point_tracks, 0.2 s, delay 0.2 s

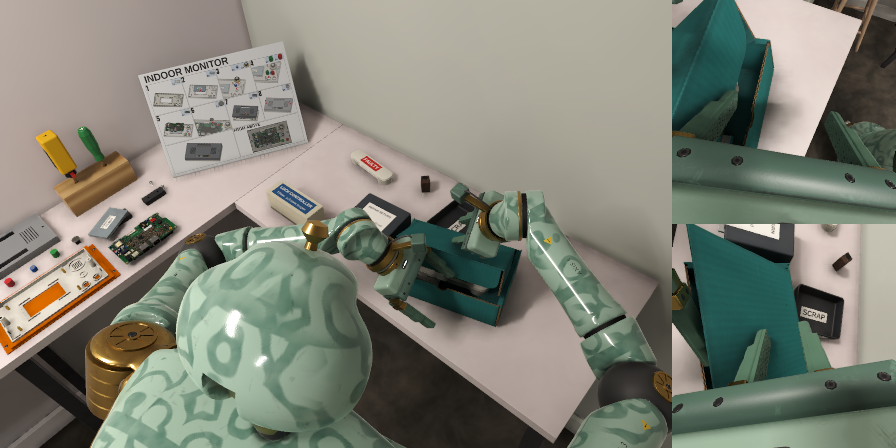R 249 14 969, -21 13 97, 36 -91 20, 33. L 191 137 929, 76 57 31, -43 80 -42, 100. Base. Camera 891, -11 -67 -74
0: (493.3, 222.0, 0.853)
1: (457.3, 242.4, 0.964)
2: (465.7, 217.6, 0.974)
10: (390.4, 260.8, 0.892)
11: (425.2, 323.9, 0.904)
12: (447.3, 269.2, 0.954)
base: (0.000, 0.000, 0.000)

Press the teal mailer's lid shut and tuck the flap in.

0: (489.7, 235.4, 0.866)
1: (454.2, 254.6, 0.977)
2: (462.5, 229.7, 0.988)
10: (383.6, 280.0, 0.891)
11: (423.3, 334.4, 0.922)
12: (444.4, 274.8, 0.946)
base: (0.000, 0.000, 0.001)
